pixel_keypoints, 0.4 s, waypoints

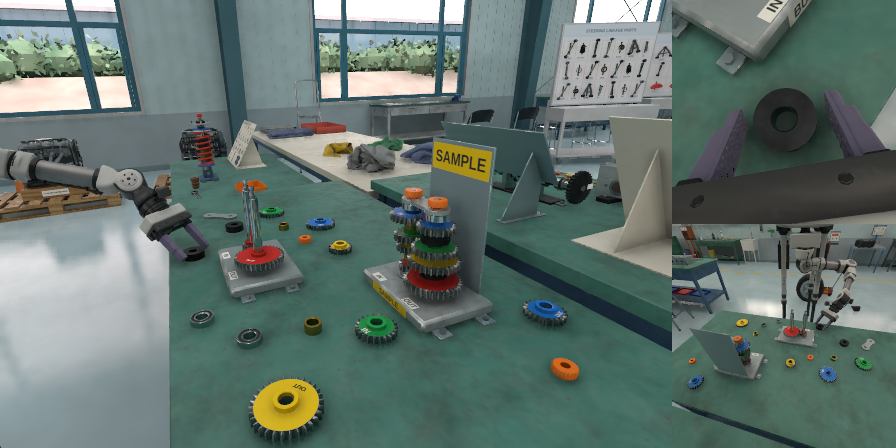R -354 63 926, 69 72 -2, -37 33 -87, 68. Base. Camera 389, -3 -94 -35

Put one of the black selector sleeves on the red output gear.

R324484501364532482350542520 B500500500
